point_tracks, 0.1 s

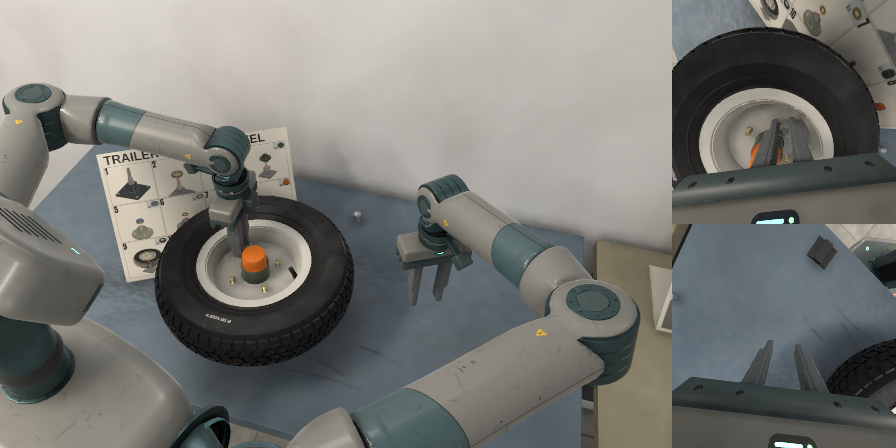R 175 140 1156, -1 70 72, -98 15 -16, 39. L -200 49 1239, -2 70 72, 26 -69 68, 19. Base. Camera 1086, 1 -69 -72
0: (431.8, 253.9, 1.070)
1: (438.4, 291.7, 1.161)
2: (409.6, 296.8, 1.151)
10: (234.0, 205.4, 1.153)
11: (243.3, 239.9, 1.252)
12: (236.6, 253.0, 1.226)
base: (0.000, 0.000, 0.000)

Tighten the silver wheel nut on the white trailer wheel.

0: (431.9, 253.8, 1.071)
1: (438.5, 291.6, 1.161)
2: (409.6, 296.8, 1.152)
10: (236.3, 204.4, 1.157)
11: (246.3, 243.1, 1.247)
12: (238.3, 247.5, 1.238)
